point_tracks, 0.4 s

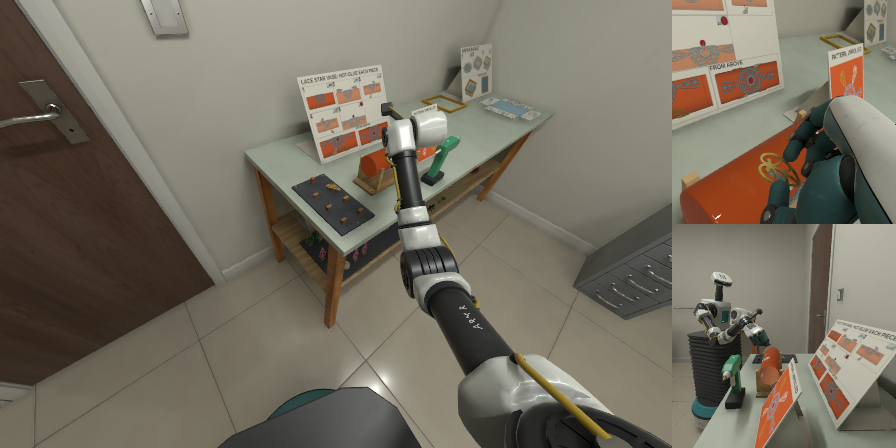R 172 -239 720, -32 32 89, 41 -80 43, 10, tips 18 29 106, 18 63 108, 6 43 68, -10 41 61, -21 40 55. Base. Camera 502, 6 -67 -74
0: (411.9, 121.5, 0.612)
1: (387.0, 151.5, 0.713)
2: (389.9, 145.4, 0.726)
3: (0.018, 0.029, 0.106)
4: (0.018, 0.063, 0.108)
5: (0.006, 0.043, 0.068)
6: (-0.010, 0.041, 0.061)
7: (-0.021, 0.040, 0.055)
base: (0.000, 0.000, 0.000)

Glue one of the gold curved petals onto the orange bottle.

0: (413.8, 126.8, 0.625)
1: (388.7, 154.3, 0.728)
2: (391.2, 148.8, 0.739)
3: (0.017, 0.030, 0.105)
4: (0.018, 0.060, 0.106)
6: (-0.010, 0.041, 0.060)
